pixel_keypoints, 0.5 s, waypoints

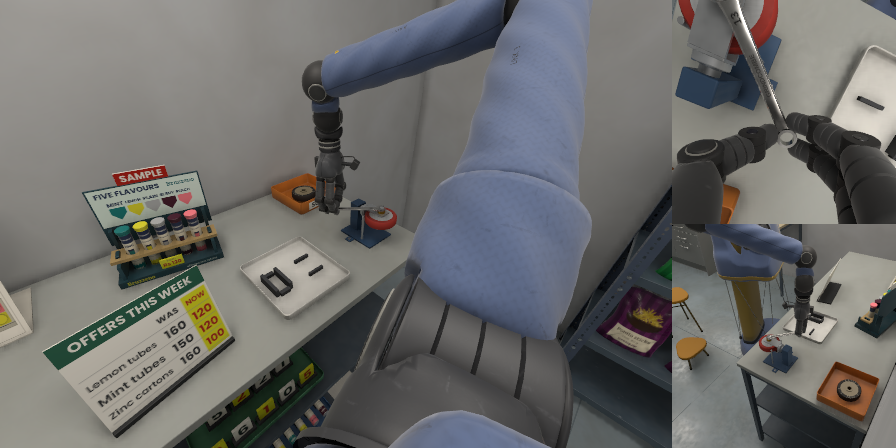R -7 -54 880, 5 85 52, -45 49 -75, 7, tips 0 -16 175, 15 11 178, -15 15 178. Base. Head -62 34. Camera 581, 0 -83 -56

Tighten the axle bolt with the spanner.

R495412523499464518496467527t500519491i500483492m500483494 B500500500 E500500
